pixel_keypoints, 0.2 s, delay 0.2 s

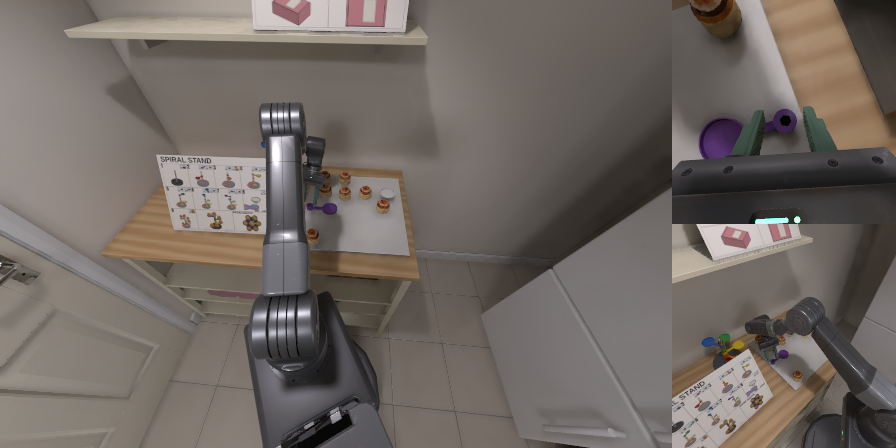R -116 -100 970, -17 92 36, -94 -26 22, 43. Base. Head -24 50. Camera 1578, 0 -64 -77

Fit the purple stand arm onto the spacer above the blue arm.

R477429517479472516467467516 B500500500 E500500
